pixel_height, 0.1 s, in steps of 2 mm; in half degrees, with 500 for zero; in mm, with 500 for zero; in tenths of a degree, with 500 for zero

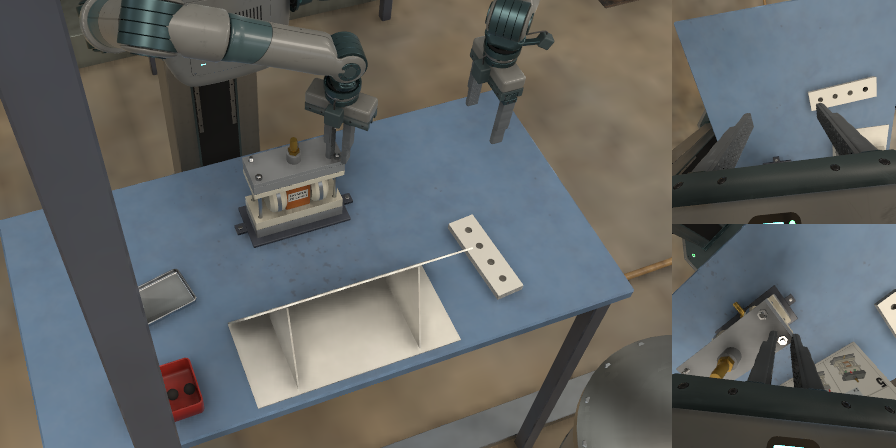R 50 1342 1158, -1 100 0, 92 1 -40, 21. L 343 1301 1225, 0 100 0, 36 0 -93, 98. Base. Camera 2420, 3 81 59, 100 -3 0

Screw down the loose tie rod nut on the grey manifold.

R337153539500439500500 L483118559500500500500 B500500500
